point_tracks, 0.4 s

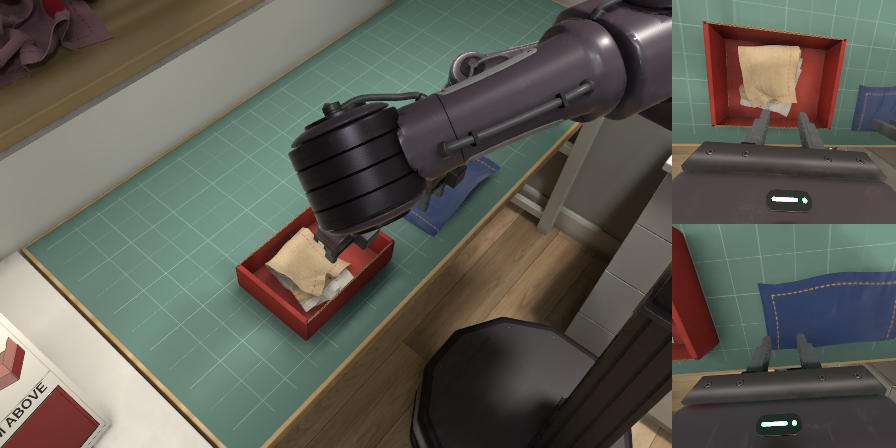R 177 -50 1207, -5 58 81, 66 -59 46, 37. L 10 36 1061, -13 43 89, 68 -62 40, 40. Base. Camera 979, 3 -61 -79
0: (441.6, 153.7, 1.109)
1: (420.4, 205.0, 1.194)
2: (438.3, 187.7, 1.220)
10: (352.0, 212.1, 0.954)
11: (353.4, 233.3, 1.073)
12: (328.7, 256.5, 1.049)
base: (0.000, 0.000, 0.000)

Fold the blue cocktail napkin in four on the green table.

0: (428.5, 168.1, 1.120)
1: (410.1, 217.9, 1.205)
2: (428.2, 200.2, 1.231)
10: (351.7, 212.4, 0.954)
11: (353.2, 233.5, 1.073)
12: (328.4, 256.7, 1.049)
